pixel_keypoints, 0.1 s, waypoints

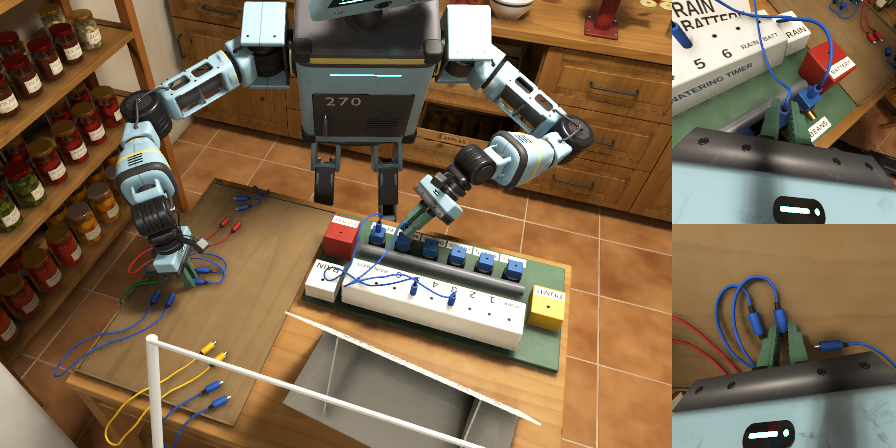R -334 127 1247, 17 69 70, -9 72 -69, 13. L 163 11 1249, -69 68 24, -44 -66 60, 12. Base. Camera 1023, 1 -68 -73

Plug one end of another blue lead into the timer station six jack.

R335530500356576497354587504 L608453502567502499571511505 B500499500
